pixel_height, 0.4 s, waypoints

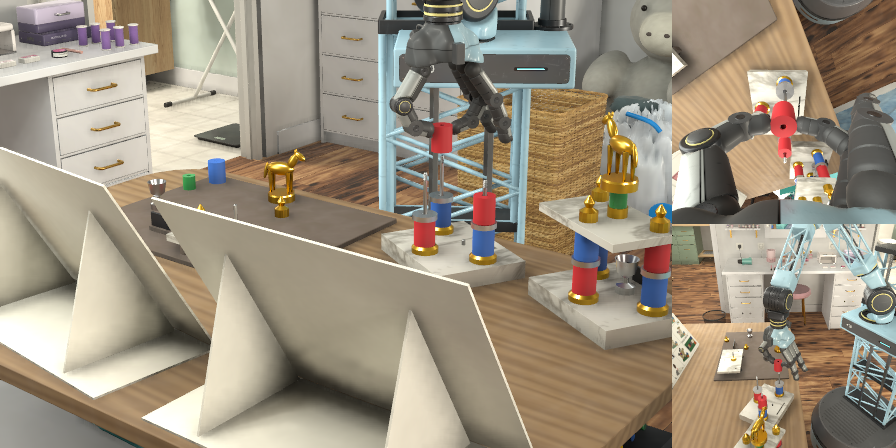R 160 465 1709, 1 100 -1, 94 0 33, 27, tips 0 -27 158, 30 102 174, 0 24 159, -30 95 176. Camera 659, -1 34 94, 100 2 0

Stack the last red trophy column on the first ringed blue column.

R442140181501500500485t500508497i500506496m500487495r500500500
